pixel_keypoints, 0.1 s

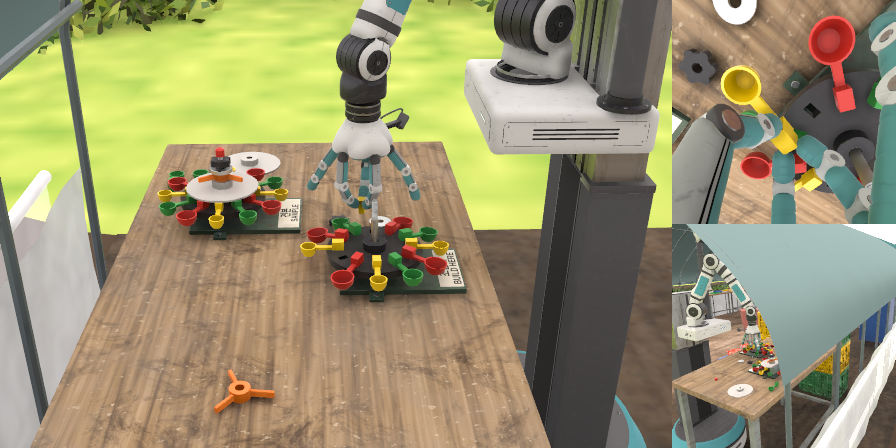R 46 -47 1437, 1 88 47, -19 46 -87, 18, tips 0 -16 146, 90 -29 145, 11 14 147, -10 14 147, -96 -31 142. Base. Camera 722, -1 -89 -46

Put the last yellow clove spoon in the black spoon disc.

R535382493535473489535482497t500509495i500500500m494494496r506494496l500500500 B500500500
